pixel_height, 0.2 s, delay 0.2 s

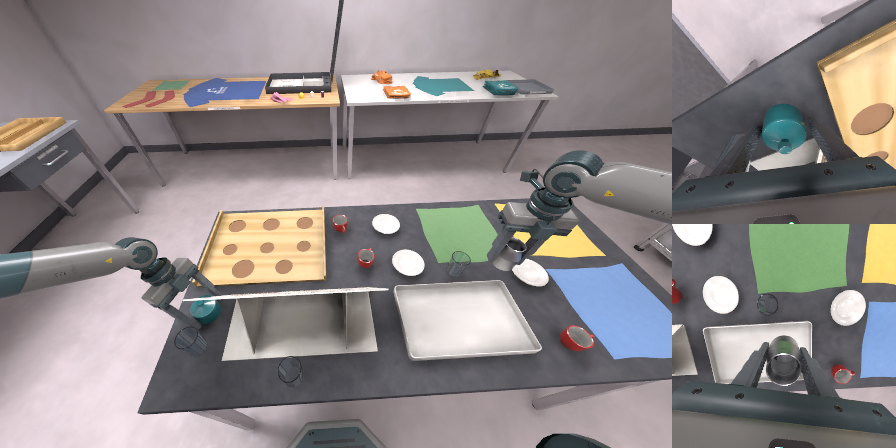R 437 529 384, 0 100 0, 99 0 -15, 55. L -394 705 327, 33 94 -10, 29 0 96, 90. Base. Camera 729, -1 72 69, 100 1 0

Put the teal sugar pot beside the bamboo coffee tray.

R504256200500500500495 L205308024500500500496 B500500500
